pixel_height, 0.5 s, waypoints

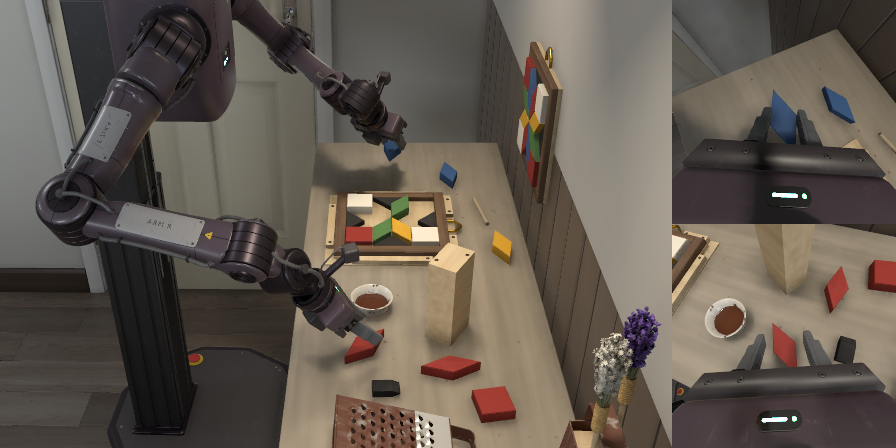R 34 887 1062, 60 75 27, 40 1 -92, 54. L 114 854 1676, 37 75 54, 82 0 -57, 37. Base. Camera 939, -1 54 84, 100 2 0

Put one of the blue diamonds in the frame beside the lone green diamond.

R365325053 L415163089501564500490 B500500500
